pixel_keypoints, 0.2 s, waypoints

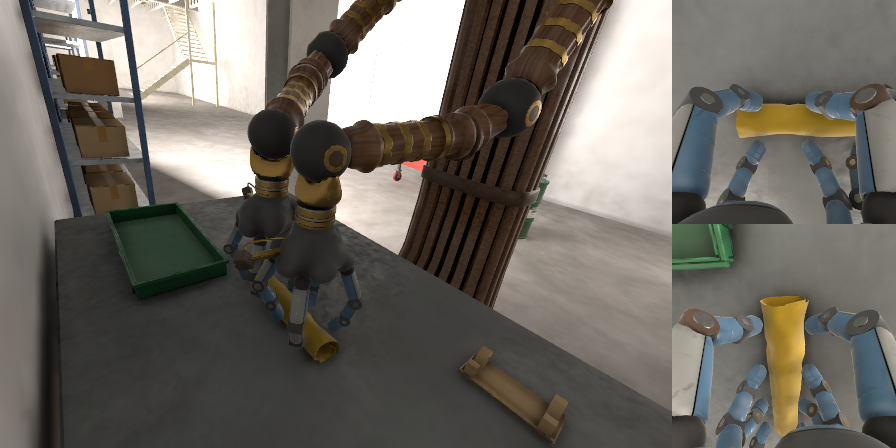R -137 106 614, -11 91 40, 99 15 -7, 76, tips 0 -48 179, 48 0 179, 0 48 179, -48 0 179. L -52 160 515, -11 91 40, -99 -16 7, 76, tips 0 48 178, 47 0 179, 0 -48 179, -48 0 179. Base. Camera 1199, 11 -91 -40

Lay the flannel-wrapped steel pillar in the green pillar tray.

R434504508410576507457587507t500500500i500500500m500500500r500500500 L475554511440634511497650510t500500500i500500500m500500500r500500500 B500500500
